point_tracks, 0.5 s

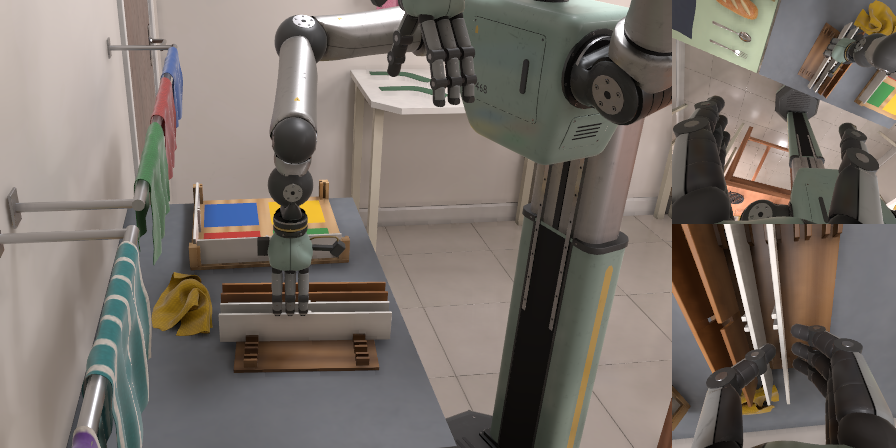R -84 144 1308, -3 90 43, 6 44 -90, 17, tips 0 -18 145, 23 17 146, 0 17 147, -23 17 146. L 119 -199 977, -3 90 44, -45 -40 79, 126, tips 0 76 145, 23 -74 147, 0 -74 147, -23 -74 147. Base. Camera 800, 3 -90 -44
0: (289.4, 243.2, 1.256)
1: (289.2, 296.1, 1.325)
2: (289.2, 307.0, 1.291)
3: (0.000, -0.018, 0.145)
4: (0.023, 0.017, 0.146)
5: (0.000, 0.017, 0.147)
6: (-0.023, 0.017, 0.146)
10: (429.1, -14.2, 0.924)
11: (394.0, 65.2, 1.035)
12: (453.0, 91.2, 0.919)
13: (0.000, 0.076, 0.145)
14: (0.023, -0.074, 0.147)
15: (0.000, -0.074, 0.147)
16: (-0.023, -0.074, 0.147)
base: (0.000, 0.000, 0.000)

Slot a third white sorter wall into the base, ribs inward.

0: (289.0, 244.9, 1.258)
1: (288.9, 297.5, 1.327)
2: (288.8, 308.6, 1.293)
3: (0.000, -0.019, 0.145)
10: (428.9, -14.2, 0.925)
11: (393.8, 65.2, 1.036)
12: (452.8, 91.1, 0.919)
